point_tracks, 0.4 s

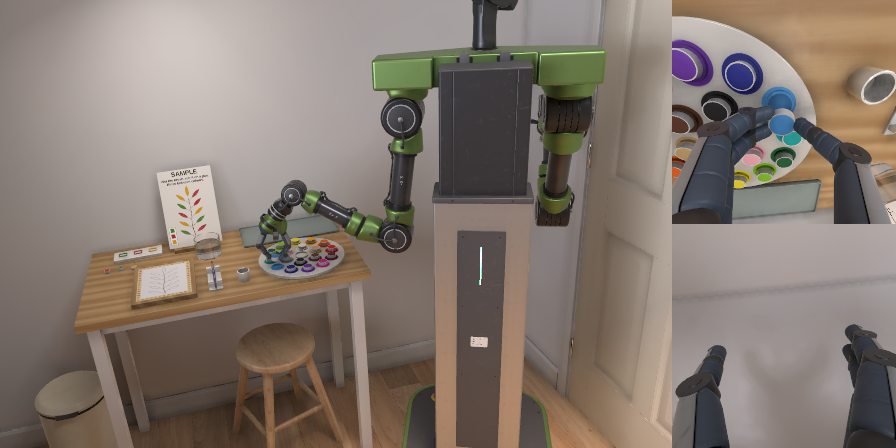R 744 -378 2213, 21 -29 93, -5 -96 -28, 126, tips 0 -75 146, 12 74 147, -12 74 147. L -202 102 2034, 0 88 48, -99 5 -10, 21, tips 0 19 145, 12 -19 146, -12 -20 147. Base. Camera 1746, -7 -91 -40
0: (545.9, 122.2, 2.100)
1: (541.3, 138.0, 2.233)
2: (543.3, 97.0, 2.192)
3: (0.000, -0.075, 0.146)
4: (0.012, 0.074, 0.147)
5: (-0.012, 0.074, 0.147)
10: (272.1, 222.0, 1.977)
11: (267.5, 254.3, 2.032)
12: (280.0, 253.7, 2.036)
13: (0.000, 0.019, 0.145)
14: (0.012, -0.019, 0.146)
15: (-0.012, -0.020, 0.147)
base: (0.000, 0.000, 0.000)

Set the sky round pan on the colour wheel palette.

0: (545.9, 122.2, 2.101)
1: (541.2, 138.0, 2.234)
2: (543.2, 97.0, 2.192)
10: (273.3, 225.5, 1.974)
11: (270.8, 257.9, 2.029)
12: (279.0, 257.5, 2.032)
13: (0.000, 0.013, 0.142)
14: (0.012, -0.015, 0.145)
15: (-0.012, -0.011, 0.144)
